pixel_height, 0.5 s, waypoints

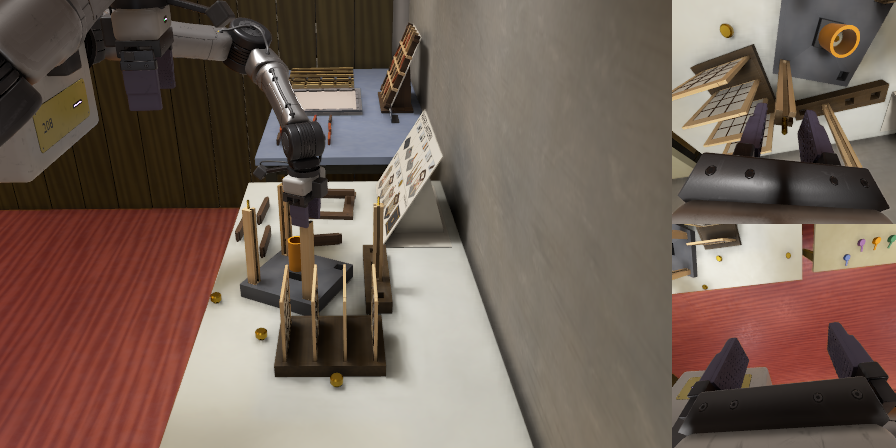R -240 211 809, 0 100 0, 7 0 -100, 94. L -74 606 1235, 0 100 0, 47 0 88, 39. Base. Camera 854, -1 45 89, 100 2 0

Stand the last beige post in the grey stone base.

R152088642 L328188299501483500500
